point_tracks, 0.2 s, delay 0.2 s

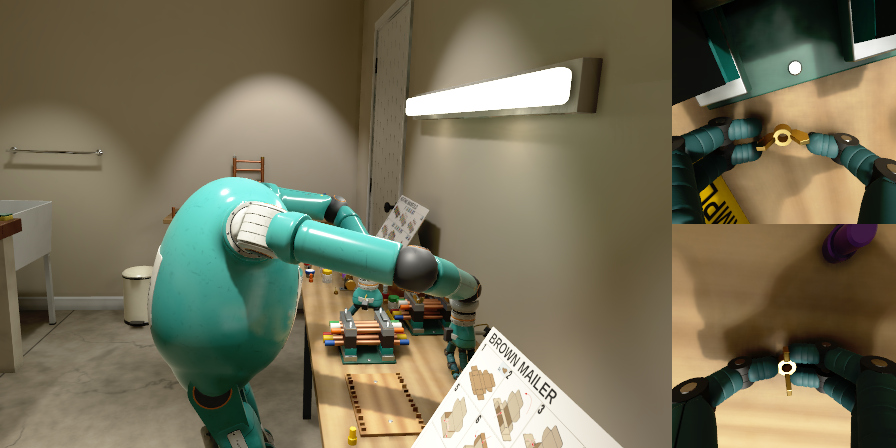R 307 387 1284, -4 98 19, 25 19 -95, 6, tips 0 -13 128, 12 10 129, -12 11 130. L 90 331 1532, -4 98 19, -97 -8 21, 36, tips 0 27 129, 12 -26 130, -12 -26 130. Base. Camera 607, 3 -98 -19
0: (460.7, 331.3, 1.262)
1: (454.2, 373.6, 1.297)
2: (459.2, 378.6, 1.272)
3: (0.000, -0.013, 0.128)
4: (0.012, 0.010, 0.129)
5: (-0.012, 0.011, 0.130)
10: (366.8, 294.9, 1.510)
11: (355.6, 331.8, 1.538)
12: (373.9, 334.1, 1.526)
13: (0.000, 0.027, 0.129)
14: (0.012, -0.026, 0.130)
15: (-0.012, -0.026, 0.130)
base: (0.000, 0.000, 0.000)

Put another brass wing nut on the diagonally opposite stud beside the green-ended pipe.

0: (460.7, 331.5, 1.262)
1: (454.8, 374.3, 1.294)
2: (458.6, 378.1, 1.275)
3: (0.000, -0.008, 0.126)
4: (0.012, 0.007, 0.128)
5: (-0.012, 0.006, 0.128)
10: (366.8, 295.3, 1.510)
11: (357.6, 332.4, 1.537)
12: (371.9, 334.2, 1.528)
13: (0.000, 0.021, 0.129)
14: (0.012, -0.018, 0.130)
15: (-0.012, -0.018, 0.130)
